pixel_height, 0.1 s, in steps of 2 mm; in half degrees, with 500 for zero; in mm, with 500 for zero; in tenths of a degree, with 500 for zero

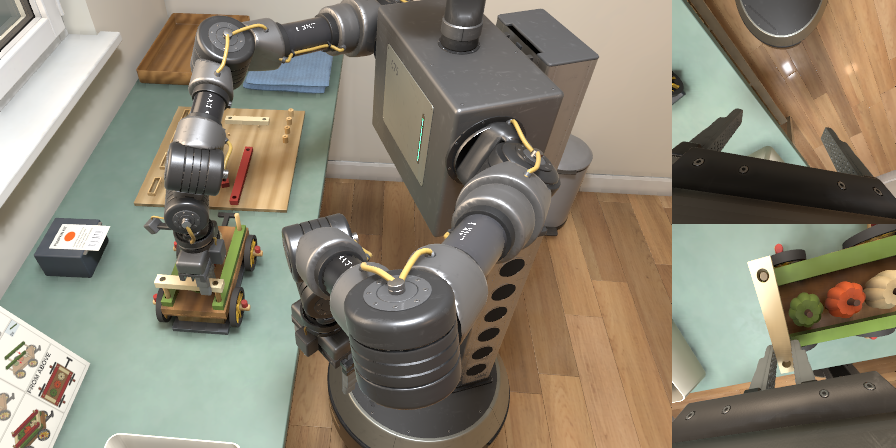R -251 845 659, -1 100 0, 9 0 100, 21. L -22 822 477, 0 100 0, 64 0 -77, 110. Base. Camera 1761, 0 72 69, 100 0 0

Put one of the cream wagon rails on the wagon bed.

R206282458500500500479 L324359470 B500500500
